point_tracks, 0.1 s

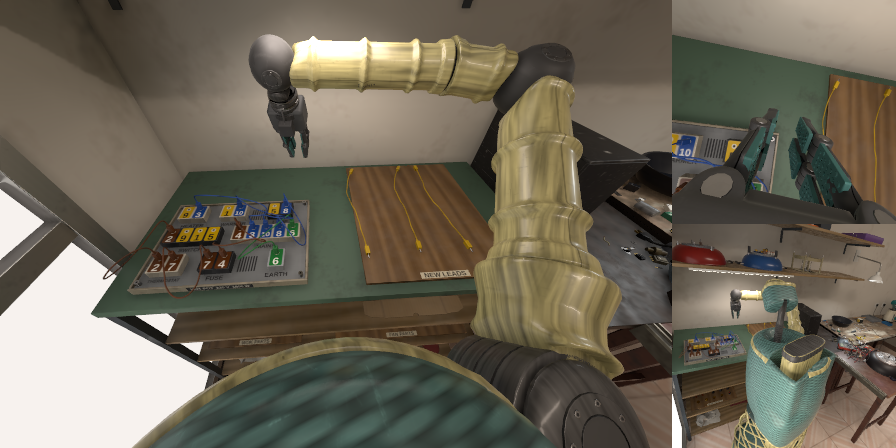R -106 -221 637, 5 34 94, 100 4 -6, 26. Base. Head -22 46. Camera 524, 0 -69 -72
0: (287.1, 111.4, 0.524)
1: (289.7, 145.3, 0.639)
2: (305.6, 145.6, 0.636)
base: (0.000, 0.000, 0.000)
head: (-0.387, 0.804)

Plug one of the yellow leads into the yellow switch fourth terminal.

0: (306.5, 114.6, 0.555)
1: (306.5, 140.7, 0.675)
2: (321.6, 141.3, 0.671)
head: (-0.385, 0.804)
